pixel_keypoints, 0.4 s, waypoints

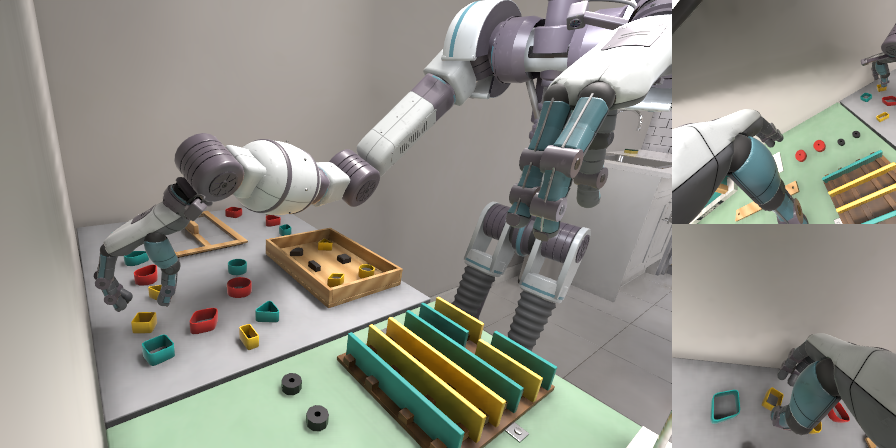R -327 123 626, -7 94 35, -99 -3 -13, 44, tips 21 26 153, 34 90 155, 9 91 154. L 220 -22 357, -7 94 34, 78 -16 61, 119, tips 22 14 152, 30 -130 154, 6 -130 154. Base. Camera 416, 7 -94 -34

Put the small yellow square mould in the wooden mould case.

R300524511329620511287620509t500500500i500499500m500500500 L765263501750450501694476501 B500500500
